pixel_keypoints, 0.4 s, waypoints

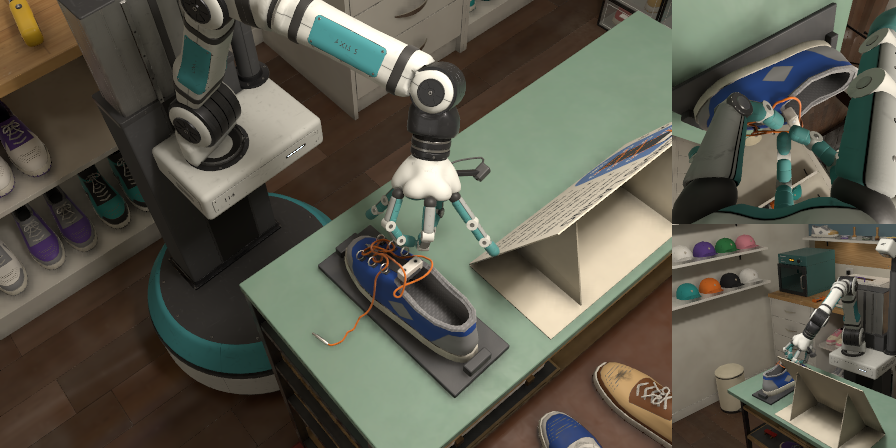R 132 33 1155, -7 92 38, -55 28 -79, 13, tips 0 -15 133, 111 -36 131, 8 11 132, -9 12 133, -111 -36 131. Base. Camera 1114, -8 -58 -81

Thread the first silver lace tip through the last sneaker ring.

R561421469570511488568530483t500500500i503499497m500500501r500500500l497499497 B500500500
